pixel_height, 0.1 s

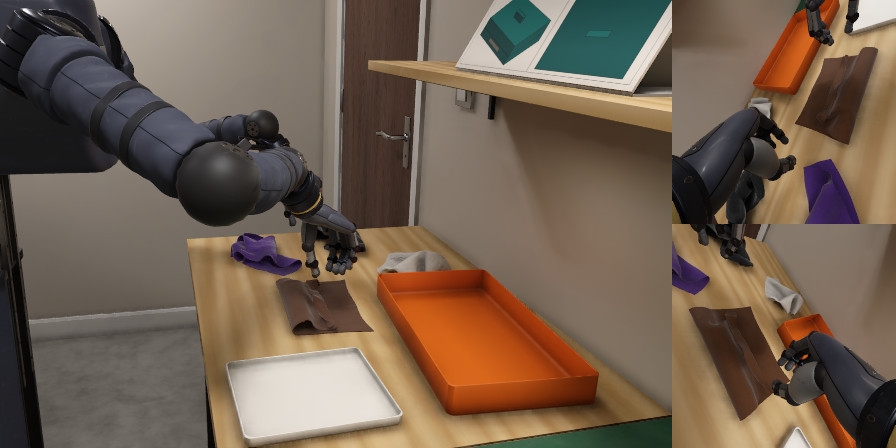R -14 411 1106, 0 100 -1, 71 1 70, 23, tips 15 28 124, 21 66 125, 4 67 125, -12 65 121, -28 67 109. L -70 402 1368, 0 100 1, -89 0 45, 10, tips 15 -29 124, 15 -65 126, 6 -43 75, -10 -40 66, -22 -39 60. Base. Camera 520, 1 28 96, 100 -2 0

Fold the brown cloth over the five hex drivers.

R326268108500486500498t500501500i500499500m500499500r500500500l500500500 L303222115500512500499t500500500i500499500m500500500r499500500l500501500 B500500500
